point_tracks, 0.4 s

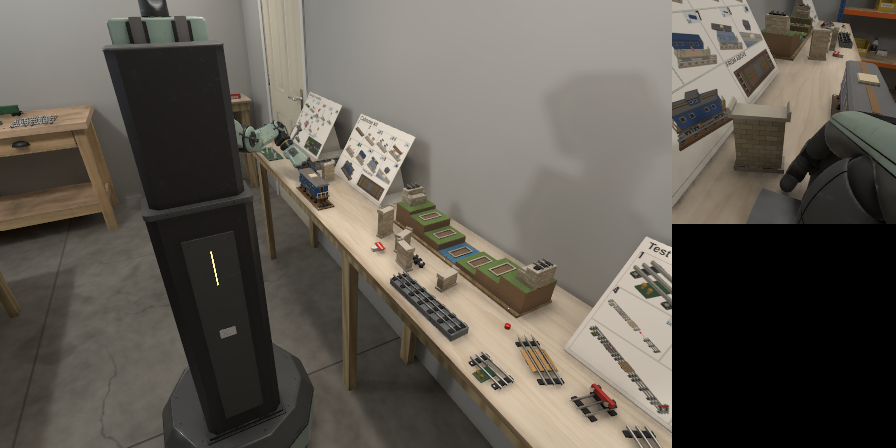R -104 -234 1760, 47 65 60, 40 45 -80, 31, tips 19 21 148, 20 90 150, 8 53 90, -13 48 80. Base. Camera 692, -1 -87 -50
0: (298.9, 153.3, 1.688)
1: (310.7, 170.9, 1.780)
2: (314.5, 174.7, 1.740)
3: (0.019, 0.021, 0.148)
4: (0.020, 0.090, 0.150)
5: (0.008, 0.053, 0.090)
6: (-0.013, 0.048, 0.080)
base: (0.000, 0.000, 0.000)

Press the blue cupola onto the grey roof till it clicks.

0: (299.0, 154.3, 1.692)
1: (311.4, 172.6, 1.776)
2: (313.9, 175.1, 1.750)
3: (0.019, 0.034, 0.149)
4: (0.020, 0.080, 0.150)
5: (0.007, 0.053, 0.090)
